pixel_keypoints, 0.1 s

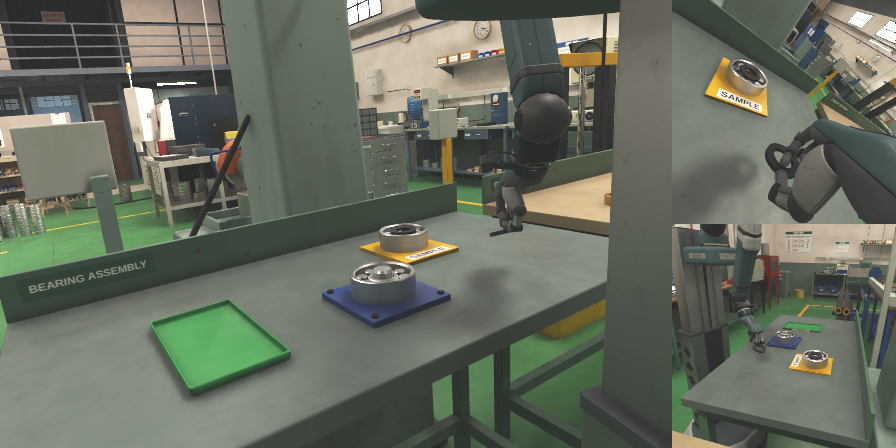R 326 16 856, 9 97 21, 6 -22 97, 2, tips 17 34 106, 20 57 108, 6 45 63. Base. Camera 318, -9 -97 -23

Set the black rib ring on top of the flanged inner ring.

R652417484656516485652513479t501509496i501490494m500500500 B500500500
